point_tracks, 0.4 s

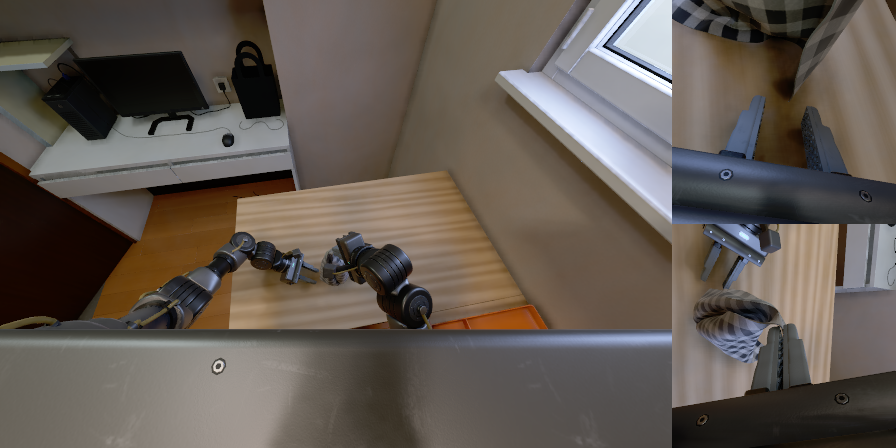R 5 73 608, -43 -6 90, -35 -91 -22, 2. L -83 196 844, 76 44 48, -16 84 -52, 35. Base. Head 0 58. Camera 845, 0 -53 -85
0: (360.1, 258.7, 0.500)
1: (338.0, 253.3, 0.610)
2: (335.3, 246.2, 0.606)
10: (285.5, 263.9, 0.786)
11: (311.5, 282.2, 0.829)
12: (314.5, 268.2, 0.858)
base: (0.000, 0.000, 0.000)
head: (0.000, 1.014)

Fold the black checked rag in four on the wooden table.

0: (360.1, 258.7, 0.499)
1: (338.2, 253.7, 0.610)
2: (335.1, 245.9, 0.605)
10: (291.7, 267.6, 0.783)
11: (317.5, 285.8, 0.827)
12: (320.3, 271.6, 0.855)
